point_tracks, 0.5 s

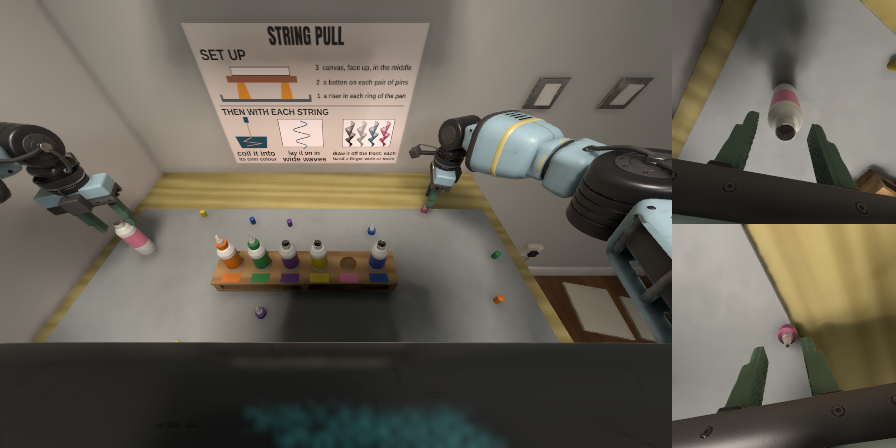R 286 -80 683, -2 64 77, 24 -74 63, 35. L -532 -2 542, 0 64 77, 93 -28 23, 51. Base. Head 0 50. Camera 1406, 0 -64 -77
0: (444.2, 163.6, 0.591)
1: (428.9, 203.1, 0.666)
2: (428.5, 191.0, 0.700)
10: (70.1, 183.9, 0.450)
11: (132.1, 218.1, 0.550)
12: (98.3, 226.2, 0.534)
base: (0.000, 0.000, 0.000)
head: (0.001, 0.879)

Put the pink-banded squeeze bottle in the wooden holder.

0: (444.2, 163.6, 0.591)
1: (428.9, 203.0, 0.666)
2: (428.5, 191.0, 0.700)
10: (86.1, 197.4, 0.478)
11: (141.3, 227.7, 0.579)
12: (111.2, 235.2, 0.564)
